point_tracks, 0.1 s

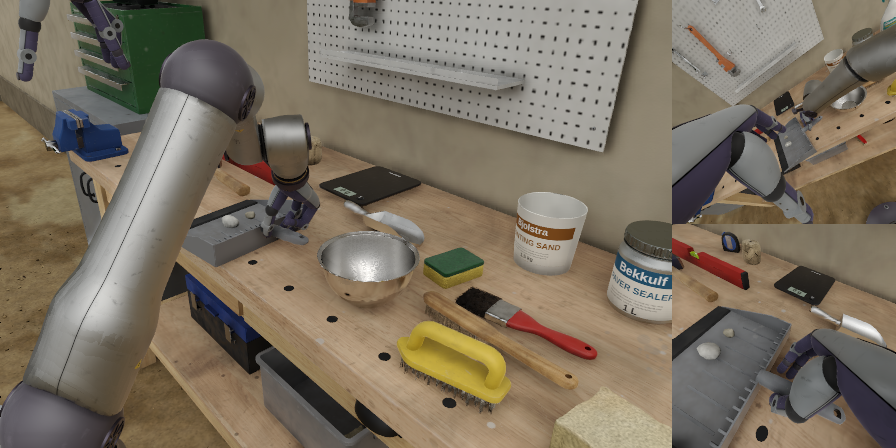R -117 12 1047, -44 78 43, 59 -11 80, 33, tips 17 29 136, 25 78 137, 6 79 137, -11 30 86. L -353 -216 713, 0 90 44, -68 33 -66, 106, tips 17 12 136, 28 -115 137, 6 -116 138, -18 -116 134. Camera 516, 0 -90 -44
0: (300.8, 179.4, 0.995)
1: (266.4, 230.7, 1.026)
2: (284.6, 227.6, 1.068)
3: (0.017, 0.029, 0.136)
4: (0.025, 0.078, 0.137)
5: (0.006, 0.079, 0.137)
6: (-0.011, 0.030, 0.086)
10: (52.3, -35.8, 0.660)
11: (24.0, 69.5, 0.672)
12: (117.8, 57.7, 0.755)
13: (0.017, 0.012, 0.136)
14: (0.028, -0.115, 0.137)
15: (0.006, -0.116, 0.138)
16: (-0.018, -0.116, 0.134)

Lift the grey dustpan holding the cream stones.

0: (300.8, 179.5, 0.995)
1: (266.6, 230.7, 1.027)
2: (284.4, 227.7, 1.068)
3: (0.017, 0.027, 0.137)
4: (0.025, 0.075, 0.138)
5: (0.005, 0.076, 0.138)
6: (-0.011, 0.031, 0.088)
10: (52.4, -35.8, 0.661)
11: (24.1, 69.4, 0.672)
12: (117.8, 57.6, 0.755)
